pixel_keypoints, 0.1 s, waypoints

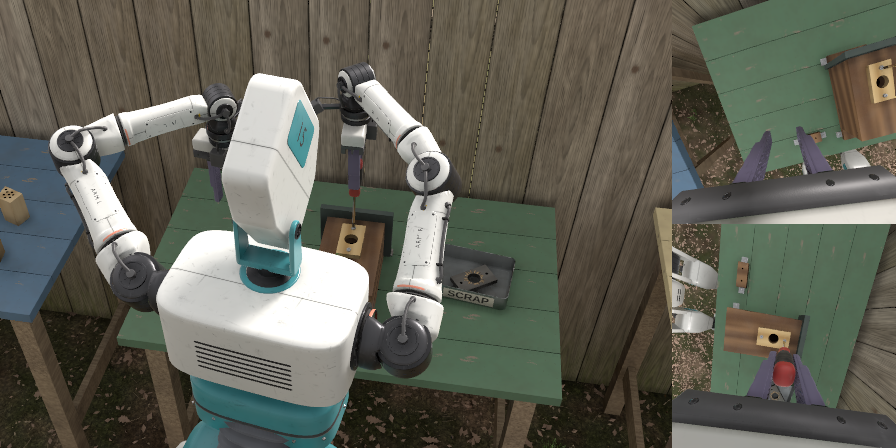R 42 -102 1835, 0 72 69, 14 -69 71, 29. L -236 -60 1853, 0 72 69, 96 21 -21, 46. Base. Camera 1489, 0 -73 -69

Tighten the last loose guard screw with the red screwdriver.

R519364499520432505517424493 L390397500408463500381455500 B500500500
